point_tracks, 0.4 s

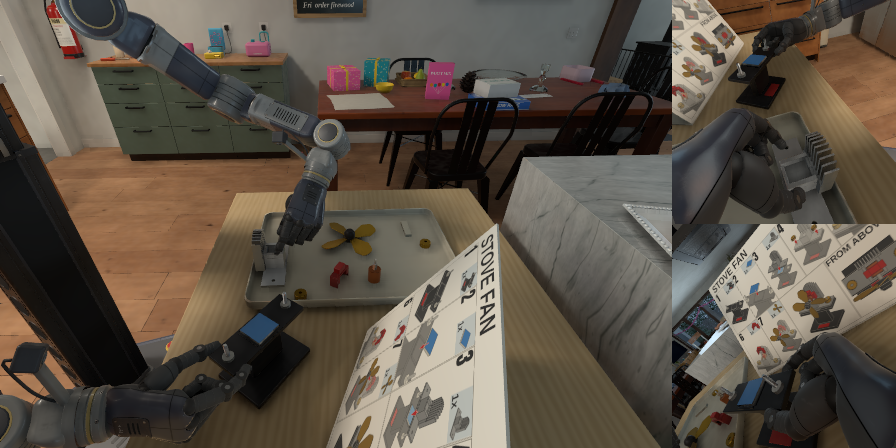R -149 186 466, 57 -30 77, 82 32 -48, 29, tips 15 18 124, 14 78 125, 6 45 63, -10 43 56, -22 41 51. L -118 32 717, -50 73 46, -5 -56 83, 33, tips 15 -14 124, 15 -80 125, 6 -43 74, -10 -40 66, -21 -39 60. Base. Camera 497, -1 -83 -56
0: (136.6, 425.9, 0.375)
1: (214.0, 350.2, 0.478)
2: (237.8, 368.5, 0.455)
3: (0.015, 0.018, 0.124)
4: (0.014, 0.078, 0.125)
5: (0.006, 0.045, 0.063)
6: (-0.010, 0.043, 0.056)
7: (-0.022, 0.041, 0.051)
10: (304.9, 194.3, 0.661)
11: (279.9, 231.1, 0.739)
12: (277.6, 246.2, 0.695)
13: (0.015, -0.014, 0.124)
14: (0.015, -0.080, 0.125)
15: (0.006, -0.043, 0.074)
16: (-0.010, -0.040, 0.066)
17: (-0.021, -0.039, 0.060)
base: (0.000, 0.000, 0.000)

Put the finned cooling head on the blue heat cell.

0: (136.7, 425.9, 0.375)
1: (217.8, 353.1, 0.474)
2: (233.9, 365.6, 0.459)
3: (0.018, 0.052, 0.114)
4: (0.019, 0.044, 0.115)
5: (0.007, 0.045, 0.063)
6: (-0.010, 0.043, 0.055)
7: (-0.021, 0.041, 0.051)
10: (299.8, 202.7, 0.672)
11: (275.7, 238.3, 0.749)
12: (273.3, 253.3, 0.706)
13: (0.015, -0.016, 0.124)
14: (0.015, -0.078, 0.125)
15: (0.006, -0.043, 0.075)
16: (-0.010, -0.041, 0.066)
